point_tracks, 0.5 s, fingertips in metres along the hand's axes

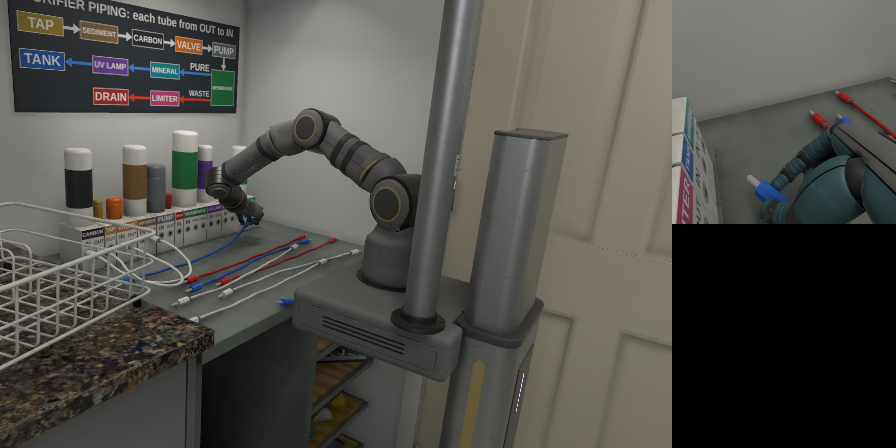R -252 -5 1489, -33 51 80, 94 13 30, 3, tips 11 28 103, 13 50 104, 5 37 56. Base. Camera 447, 9 -96 -26
0: (254.8, 198.2, 1.393)
1: (242.1, 220.6, 1.485)
2: (250.3, 221.7, 1.492)
3 thumb: (0.011, 0.028, 0.103)
4 index: (0.013, 0.050, 0.104)
5 middle: (0.005, 0.037, 0.056)
base: (0.000, 0.000, 0.000)

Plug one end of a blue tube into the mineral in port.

0: (278.5, 178.1, 1.437)
1: (254.1, 205.1, 1.496)
2: (259.4, 204.7, 1.512)
3 thumb: (0.015, 0.042, 0.098)
4 index: (0.015, 0.036, 0.098)
5 middle: (0.005, 0.038, 0.053)
